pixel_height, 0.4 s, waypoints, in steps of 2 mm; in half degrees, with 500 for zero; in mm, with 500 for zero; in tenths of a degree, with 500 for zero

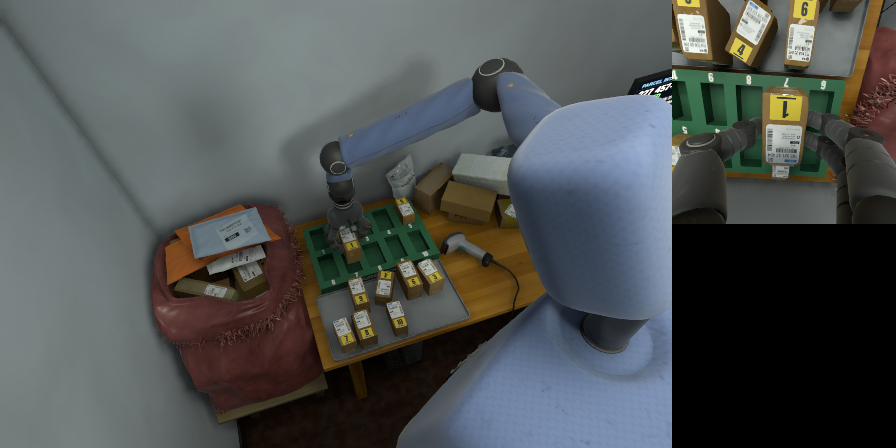R -80 1109 846, 1 100 -1, -96 1 -28, 46, tips 0 -35 176, 15 34 178, -15 34 178. Base. Camera 2034, -9 77 64, 99 11 0

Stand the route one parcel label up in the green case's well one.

R316225438501500501486t500518495i500486497m500486497 B500500500
